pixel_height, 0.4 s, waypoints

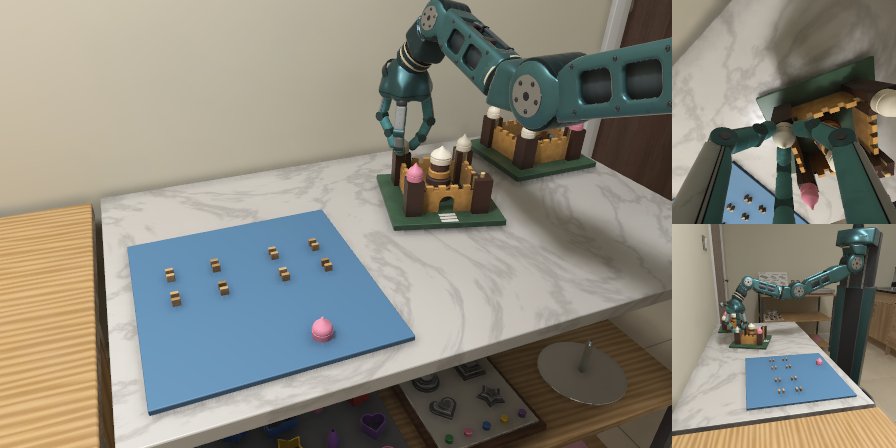R 125 418 981, 0 100 0, 71 0 -71, 23, tips 0 -19 152, 17 10 152, -17 10 152. Base. Camera 514, 0 52 85, 100 0 0

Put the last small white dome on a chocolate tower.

R401142096500499501504t500497500i502502500m497501500 B500500500
